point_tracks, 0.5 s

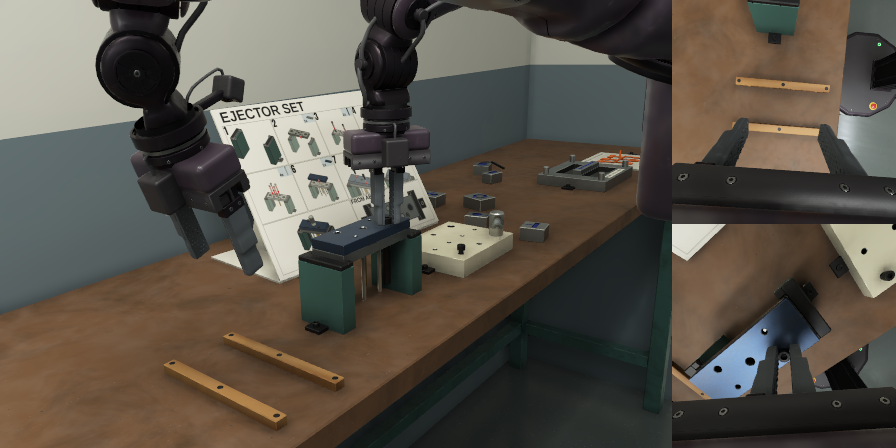R 72 -13 893, 3 96 29, 97 -10 24, 12. L -117 29 656, 25 82 52, 76 16 -63, 75. Base. Camera 375, -4 -96 -29
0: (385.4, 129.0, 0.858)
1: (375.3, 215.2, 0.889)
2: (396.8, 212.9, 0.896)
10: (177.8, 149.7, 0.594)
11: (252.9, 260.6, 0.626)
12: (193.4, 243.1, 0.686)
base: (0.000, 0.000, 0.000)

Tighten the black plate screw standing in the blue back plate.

0: (385.5, 129.4, 0.859)
1: (381.4, 213.2, 0.900)
2: (391.6, 215.8, 0.885)
10: (177.8, 149.5, 0.594)
11: (252.8, 260.4, 0.626)
12: (193.3, 242.9, 0.686)
